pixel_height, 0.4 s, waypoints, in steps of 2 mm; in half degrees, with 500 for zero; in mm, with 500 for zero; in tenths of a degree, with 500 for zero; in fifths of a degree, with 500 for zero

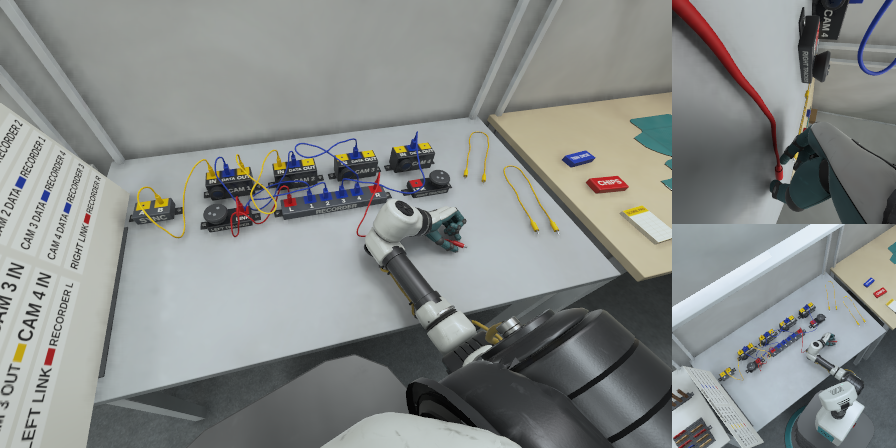R 318 612 413, 74 58 -34, 42 0 91, 12, tips 15 28 124, 15 67 126, 6 44 74, -10 40 66, -21 39 60. Base. Head -29 50. Camera 1403, 2 80 60, 100 -3 0

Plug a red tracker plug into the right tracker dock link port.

R454241395500500500488t501508500i501490500m500500500l500500500 B500500500
